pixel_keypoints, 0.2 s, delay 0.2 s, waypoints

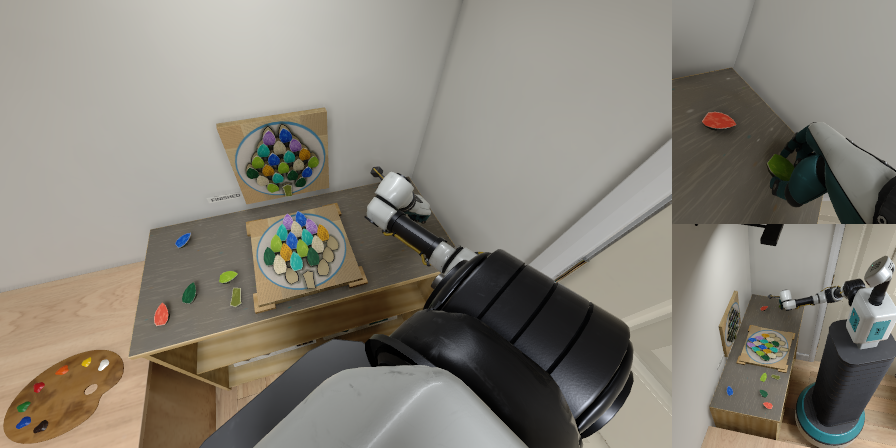R 224 -11 854, -2 62 78, 88 -36 31, 18, tips 15 25 124, 16 71 125, 6 44 68, -10 41 60, -21 40 55. Base. Head -40 52. Camera 746, 0 -61 -79

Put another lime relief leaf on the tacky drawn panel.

R565455492557500491559492492t500504499i500496499m500500500r500500500l500499501 B500500500 E500500
